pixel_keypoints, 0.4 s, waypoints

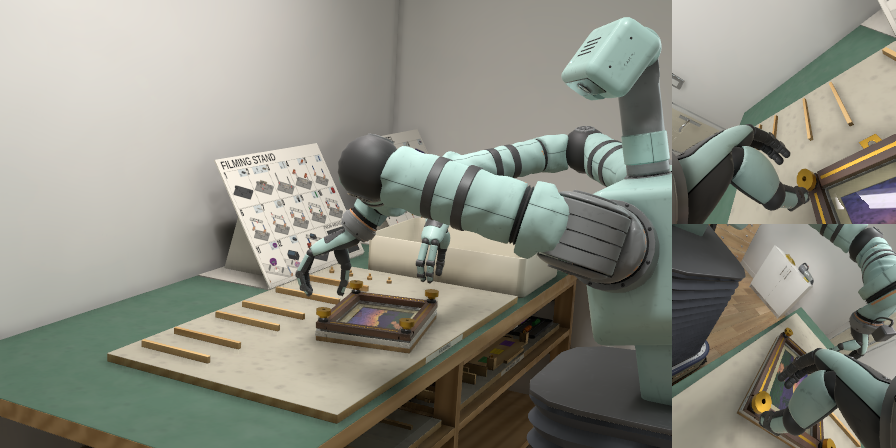R 185 94 1811, -4 98 20, -47 16 -87, 42, tips 13 12 104, 18 67 106, 4 67 105. L -19 113 1670, -4 98 21, 100 4 0, 42, tips 13 -12 105, 18 -66 105, 3 -67 105. Base. Camera 560, 4 -98 -20

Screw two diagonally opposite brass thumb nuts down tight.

R599477500597563503593576497t500501500i500500500m500499500 L491495500508596500470594500t500500500i500500500m500500500 B500500500
